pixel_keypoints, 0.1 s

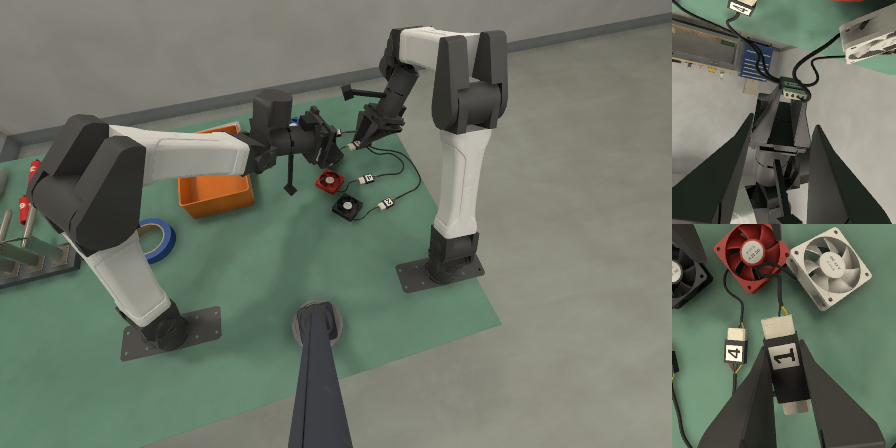R 59 -214 734, -37 66 65, -51 -73 46, 24. L -4 -180 691, 79 -25 55, -53 -73 42, 45. Camera 627, 0 -48 -88

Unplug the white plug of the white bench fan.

R543311493525383493517370488 L458397506494377505507400506
